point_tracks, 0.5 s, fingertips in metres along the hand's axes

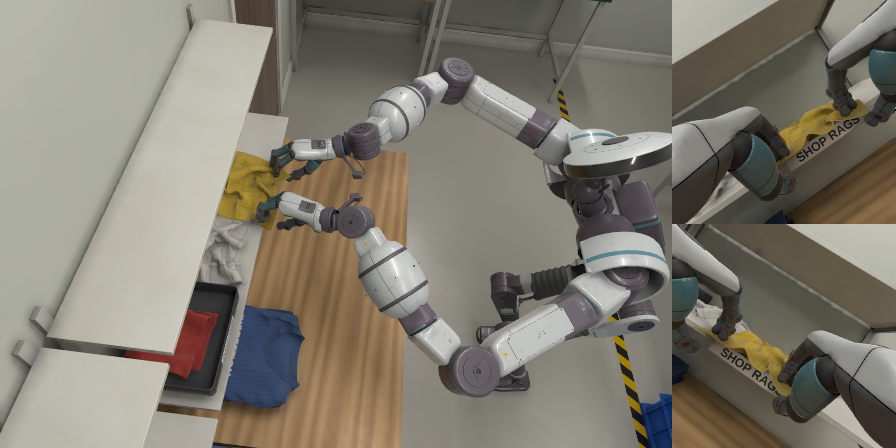R -150 -147 1462, -64 47 61, -77 -34 -55, 25, tips 22 36 153, 30 80 155, 6 83 155. L -168 -12 1366, -62 33 72, 74 54 40, 32, tips 22 -32 153, 30 -83 155, 6 -87 155. Base. Camera 2194, 7 -58 -81
0: (308.4, 149.2, 1.389)
1: (289.7, 175.4, 1.475)
2: (277.0, 169.4, 1.450)
3 thumb: (0.022, 0.036, 0.153)
4 index: (0.030, 0.080, 0.155)
5 middle: (0.006, 0.083, 0.155)
10: (298.3, 202.9, 1.280)
11: (280.9, 223.8, 1.377)
12: (265.7, 213.4, 1.356)
13 thumb: (0.022, -0.032, 0.153)
14 index: (0.030, -0.083, 0.155)
15 middle: (0.006, -0.087, 0.155)
base: (0.000, 0.000, 0.000)

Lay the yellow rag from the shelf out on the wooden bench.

0: (306.0, 148.8, 1.388)
1: (284.1, 173.4, 1.467)
2: (278.4, 170.7, 1.456)
3 thumb: (0.024, 0.062, 0.145)
4 index: (0.029, 0.060, 0.149)
5 middle: (0.007, 0.072, 0.151)
10: (295.8, 201.8, 1.280)
11: (276.5, 221.3, 1.374)
12: (266.0, 214.2, 1.360)
13 thumb: (0.021, -0.038, 0.153)
14 index: (0.030, -0.075, 0.155)
15 middle: (0.006, -0.079, 0.155)
